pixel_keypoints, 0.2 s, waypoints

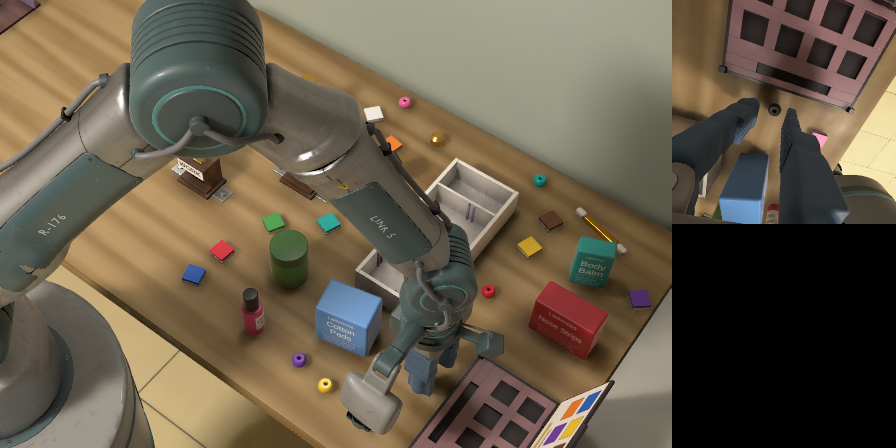R 108 193 1264, 1 59 81, -59 65 -47, 31. Base. Camera 1176, 0 -59 -81

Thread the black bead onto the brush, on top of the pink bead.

R591665508 B500500500
